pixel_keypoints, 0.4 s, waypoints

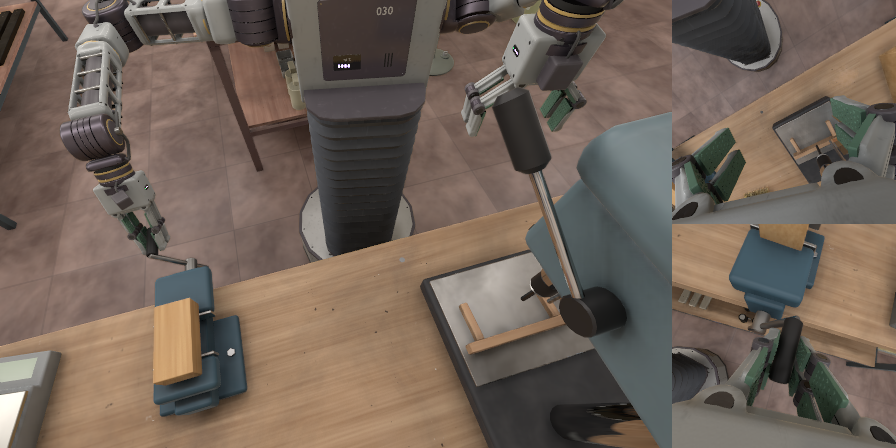R -400 35 704, 19 84 50, -96 27 -9, 22. L 268 -158 497, 4 50 86, 100 -6 -1, 112. Camera 1655, -4 -50 -86

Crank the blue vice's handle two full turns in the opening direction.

R290486580323548574309553575 L713235500
